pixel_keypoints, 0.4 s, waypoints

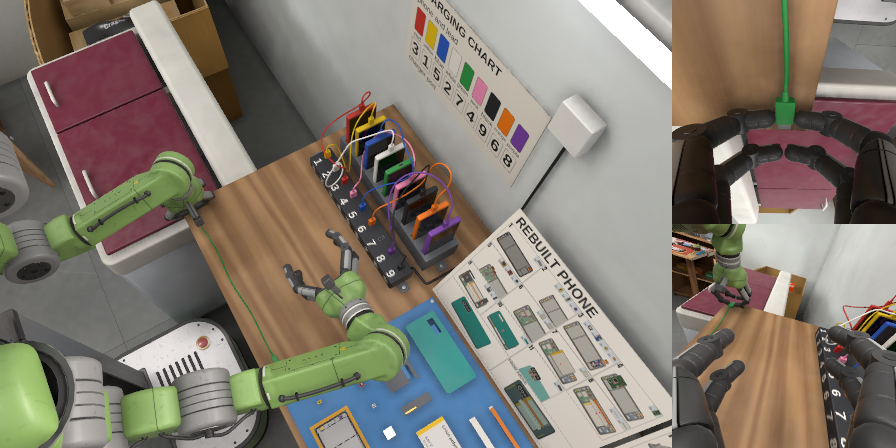R -42 63 1065, -48 -61 63, 77 -63 -3, 90, tips 18 -55 147, 18 51 147, -18 51 147, -18 -51 147. L -361 -50 1315, -13 19 97, -86 47 -20, 15, tips 18 15 130, 18 -15 130, -18 -8 131, -18 9 131. Base. Camera 1172, -2 -42 -91

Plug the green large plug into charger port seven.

R500588487467558512490511498t500513500i500481500m500482500r500519500 L346450499350471500356465498t500493497i500509496m500510494r500490494 B500500500
